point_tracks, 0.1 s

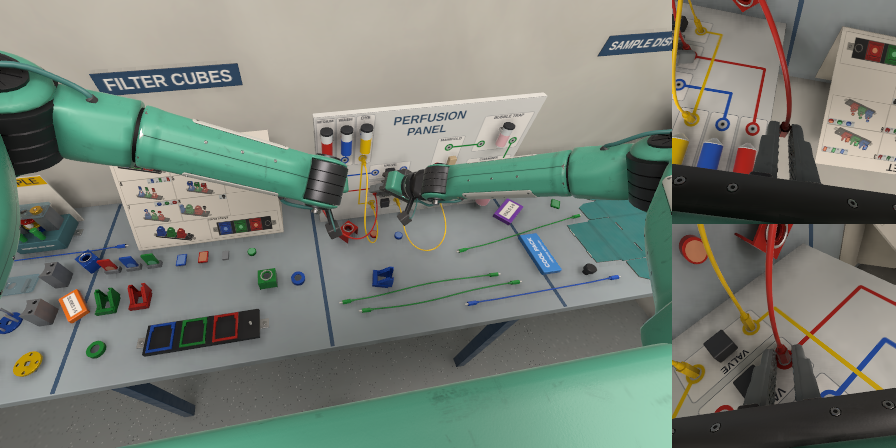R 116 -95 882, -57 -1 82, -79 -28 -55, 16. L -47 -90 701, -12 -12 99, -99 12 -11, 10. Base. Camera 761, 0 -63 -78
0: (408.1, 185.8, 0.783)
1: (380.3, 191.7, 0.892)
2: (371.1, 187.3, 0.872)
10: (317.9, 182.2, 0.583)
11: (307.6, 183.7, 0.700)
12: (321.0, 182.2, 0.703)
base: (0.000, 0.000, 0.000)

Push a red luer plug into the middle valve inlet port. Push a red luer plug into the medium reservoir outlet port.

0: (409.7, 186.5, 0.779)
1: (382.9, 192.8, 0.890)
2: (371.4, 187.4, 0.865)
10: (323.6, 176.1, 0.576)
11: (314.5, 178.5, 0.693)
12: (323.5, 177.5, 0.695)
